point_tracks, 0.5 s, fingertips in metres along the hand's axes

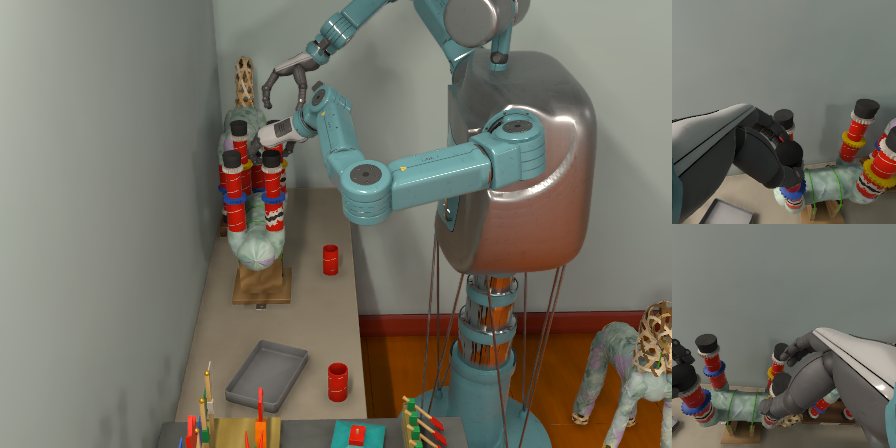R -129 -292 1785, -16 99 5, -94 -17 29, 67, tips 15 6 125, 21 87 126, 4 88 125. L -146 -160 1665, -16 44 89, 96 -13 23, 45, tips 15 -17 124, 21 -77 126, 4 -77 125. Base. Camera 1133, 0 -87 -50
0: (290.2, 55.1, 1.780)
1: (298.8, 106.0, 1.773)
2: (266.3, 101.7, 1.797)
3 thumb: (0.015, 0.006, 0.125)
4 index: (0.021, 0.087, 0.126)
5 middle: (0.004, 0.088, 0.125)
10: (275.4, 123.8, 1.559)
11: (285.0, 151.5, 1.673)
12: (256.9, 154.6, 1.657)
13 thumb: (0.015, -0.017, 0.124)
14 index: (0.021, -0.077, 0.126)
15 middle: (0.004, -0.077, 0.125)
base: (0.000, 0.000, 0.000)

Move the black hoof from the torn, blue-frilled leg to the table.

0: (290.2, 55.2, 1.780)
1: (298.9, 106.1, 1.773)
2: (266.3, 101.8, 1.798)
10: (275.4, 124.3, 1.560)
11: (282.2, 152.3, 1.672)
12: (259.7, 154.8, 1.660)
13 thumb: (0.016, -0.027, 0.123)
14 index: (0.021, -0.068, 0.124)
15 middle: (0.004, -0.071, 0.124)
